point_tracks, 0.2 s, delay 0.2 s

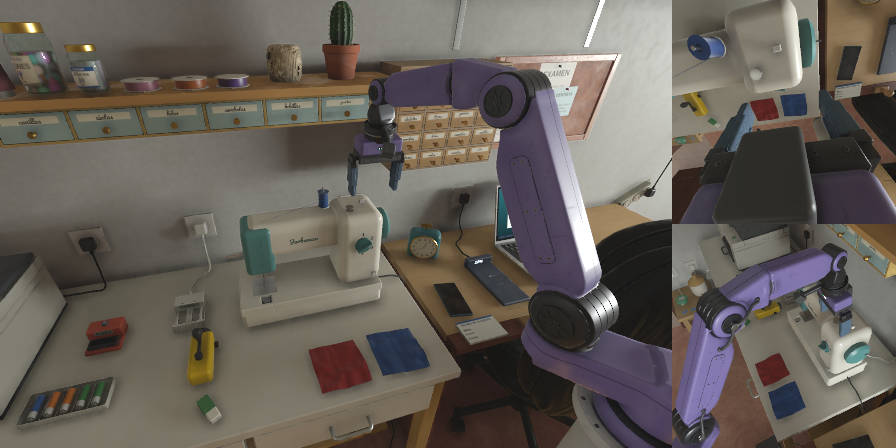R 88 -89 769, -3 79 61, 96 -15 24, 94. Camera 699, 0 -85 -53
0: (377.6, 137.0, 0.696)
1: (349.2, 188.2, 0.756)
2: (394.1, 182.4, 0.783)

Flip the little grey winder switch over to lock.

done
